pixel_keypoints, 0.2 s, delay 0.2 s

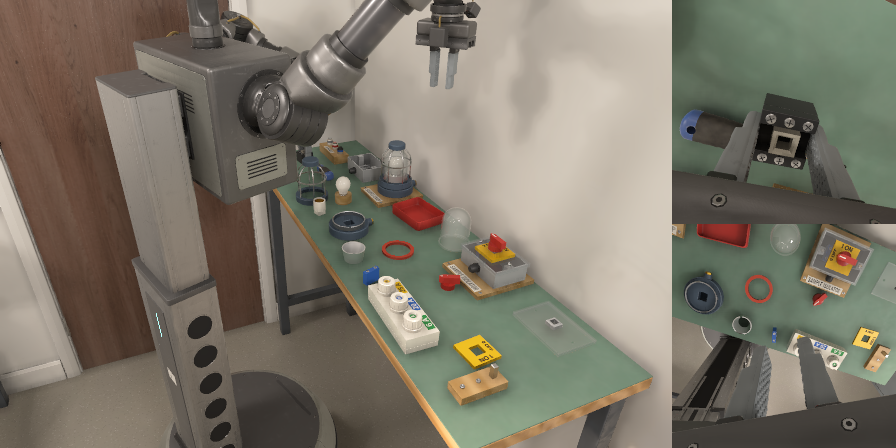R 223 -301 1076, 2 87 50, 83 27 -50, 24. L -106 -237 1736, 2 86 51, -50 -43 75, 39. Base. Camera 1585, -2 -87 -50

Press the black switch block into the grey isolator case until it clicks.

R609196500 L445328497445377495451383499 B500500500
